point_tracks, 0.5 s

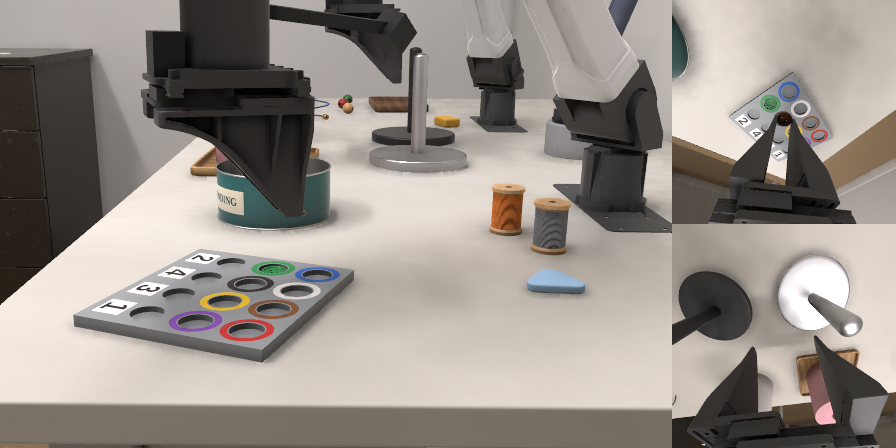R 80 -208 1028, 2 97 26, 1 26 -97, 75. L -33 -19 528, -2 96 27, 38 26 -89, 19. Camera 193, 1 -96 -27
0: (393.3, -19.8, 0.998)
1: (390.0, 69.7, 1.074)
2: (396.1, 73.9, 0.982)
10: (289.2, 19.6, 0.496)
11: (296.9, 202.1, 0.510)
12: (279.2, 189.7, 0.545)

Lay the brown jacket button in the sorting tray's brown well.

0: (393.4, -19.8, 0.997)
1: (390.1, 69.7, 1.074)
2: (396.2, 74.0, 0.982)
10: (290.3, 78.2, 0.454)
11: (293.8, 275.3, 0.468)
12: (268.7, 258.0, 0.500)
